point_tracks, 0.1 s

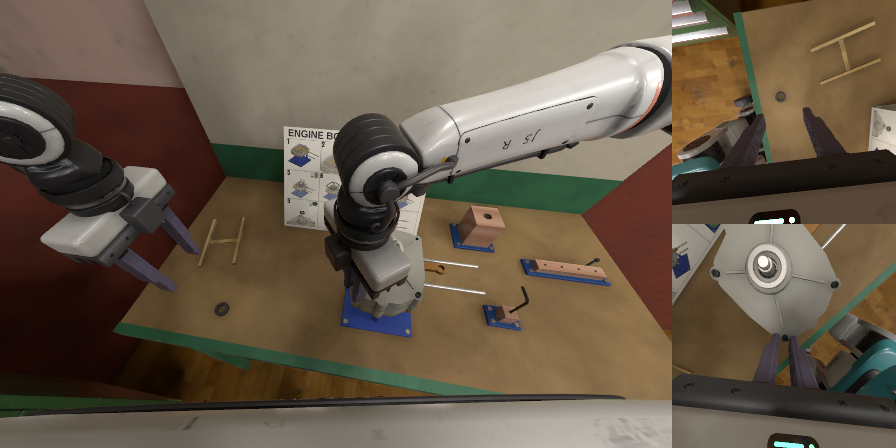R 33 111 391, 1 64 77, 46 69 -57, 16. L -277 74 396, 0 63 77, 15 -76 63, 62. Base. Camera 549, 0 -63 -77
0: (359.4, 249.1, 0.299)
1: (348.9, 278.0, 0.402)
2: (359.4, 295.5, 0.381)
10: (130.6, 221.4, 0.303)
11: (191.4, 245.7, 0.422)
12: (164.0, 286.6, 0.370)
base: (0.000, 0.000, 0.000)

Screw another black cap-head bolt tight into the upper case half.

0: (360.9, 250.6, 0.297)
1: (346.7, 281.7, 0.397)
2: (364.0, 293.8, 0.383)
10: (130.5, 221.4, 0.303)
11: (191.3, 245.7, 0.422)
12: (163.9, 286.6, 0.370)
